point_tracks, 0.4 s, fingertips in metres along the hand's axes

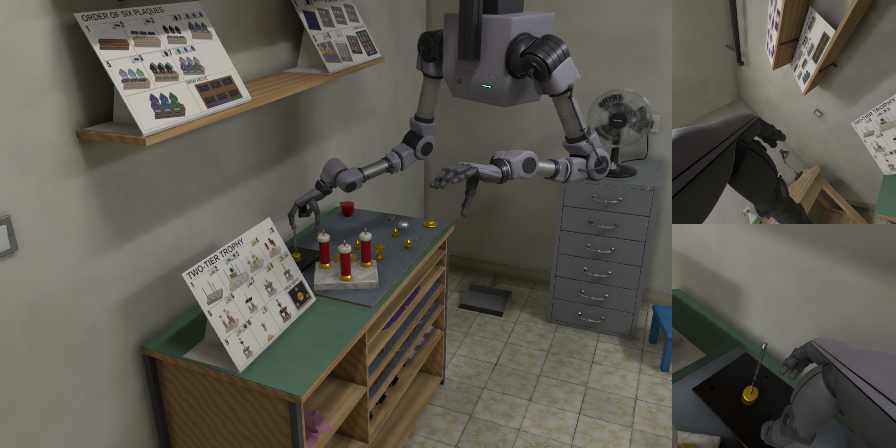R -108 8 2170, -2 99 13, -97 -5 25, 65, tips 15 6 124, 24 85 125, 5 88 125, -11 40 66, -27 38 59. L 287 -64 1559, -59 79 -14, 69 59 43, 96, tips 15 12 123, 26 -105 124, 5 -106 125, -16 -106 122, -40 -102 103. Base. Camera 975, -4 -92 -38
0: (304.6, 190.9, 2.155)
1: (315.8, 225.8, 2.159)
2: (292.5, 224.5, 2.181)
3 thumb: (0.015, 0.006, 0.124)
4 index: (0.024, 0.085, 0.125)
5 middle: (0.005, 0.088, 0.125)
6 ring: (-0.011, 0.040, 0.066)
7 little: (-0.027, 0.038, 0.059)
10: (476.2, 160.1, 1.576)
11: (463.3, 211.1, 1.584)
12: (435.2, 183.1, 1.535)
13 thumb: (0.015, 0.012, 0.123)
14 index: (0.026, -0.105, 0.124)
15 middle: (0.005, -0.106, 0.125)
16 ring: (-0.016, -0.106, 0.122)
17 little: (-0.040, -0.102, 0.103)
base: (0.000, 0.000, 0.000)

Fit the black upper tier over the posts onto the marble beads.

0: (304.3, 207.9, 2.184)
1: (309.8, 242.9, 2.181)
2: (293.5, 240.4, 2.210)
3 thumb: (0.015, 0.016, 0.124)
4 index: (0.023, 0.076, 0.126)
5 middle: (0.005, 0.076, 0.125)
